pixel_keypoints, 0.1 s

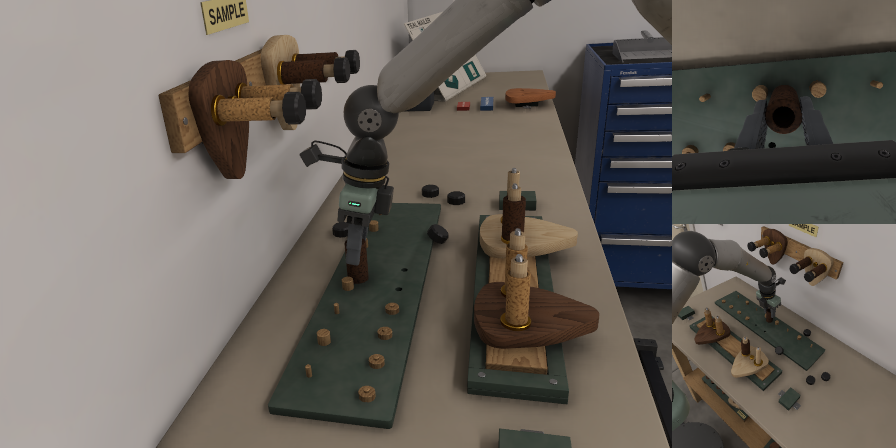R 32 42 894, -8 88 46, 25 -43 87, 33. Base. Camera 482, -9 -90 -42

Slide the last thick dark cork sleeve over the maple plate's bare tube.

R526429498515545500521523495 B500500500
